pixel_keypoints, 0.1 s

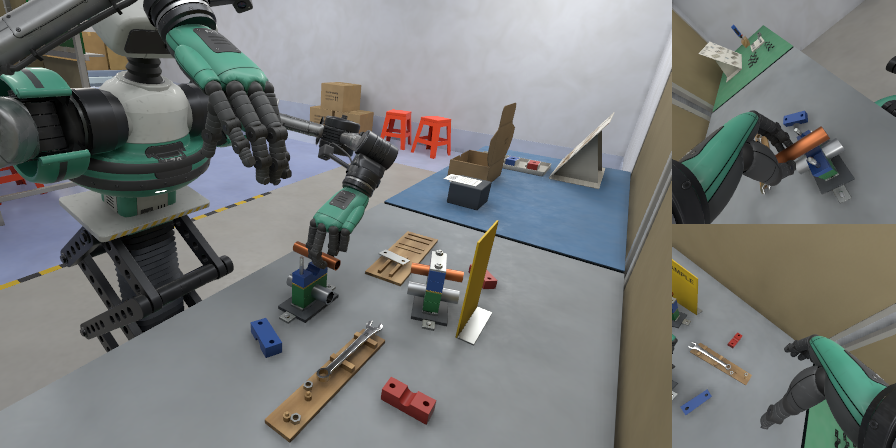R -106 -75 445, -6 91 42, 81 29 -50, 96, tips 15 -12 123, 21 106 124, 4 106 125, -13 107 122, -28 104 102. L -22 63 736, -13 90 42, 58 -28 77, 17, tips 15 -28 124, 24 -60 126, 6 -60 125, -10 -42 56, -22 -42 51. Base. Camera 483, 6 -91 -42

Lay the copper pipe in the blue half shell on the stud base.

R401227500t500500500 L493471508490556500483562515t502483494i499508497m500506497r500501500l501501501 B500500500
